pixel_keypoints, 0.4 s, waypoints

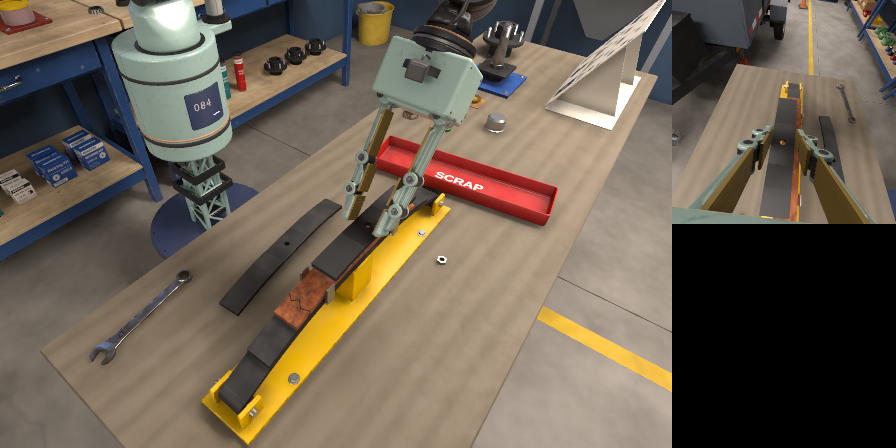R 52 -17 638, -38 89 24, -79 -45 42, 44. Camera 645, 2 -71 -71

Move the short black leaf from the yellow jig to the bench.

R595421503577543503546518497
